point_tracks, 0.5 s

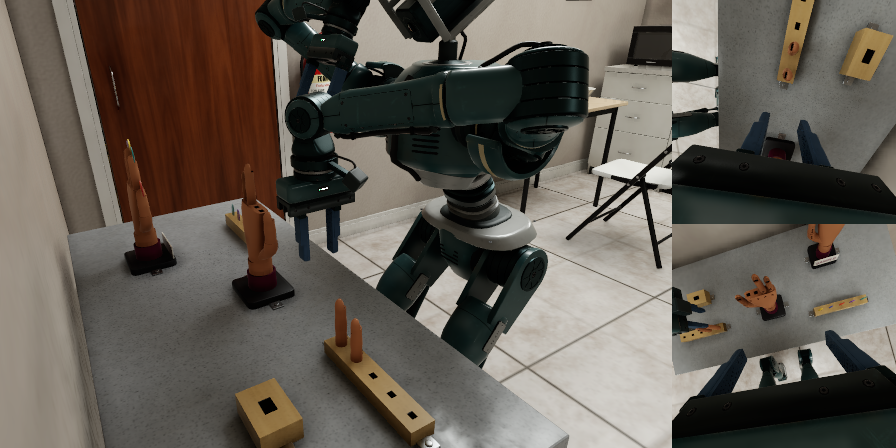R -42 -254 944, -35 92 17, -49 -33 81, 110. L -28 38 748, 3 92 40, -86 23 -46, 40. Base. Camera 510, -3 -92 -40
0: (335.1, 37.3, 0.923)
1: (329.8, 100.5, 0.891)
2: (300.4, 92.9, 0.996)
10: (314.1, 174.8, 0.700)
11: (300.9, 251.9, 0.734)
12: (333.8, 242.4, 0.762)
base: (0.000, 0.000, 0.000)

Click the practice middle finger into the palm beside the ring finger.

0: (335.1, 37.2, 0.923)
1: (329.8, 100.4, 0.892)
2: (300.4, 92.8, 0.996)
10: (336.4, 213.6, 0.677)
11: (321.8, 291.4, 0.711)
12: (355.1, 280.1, 0.739)
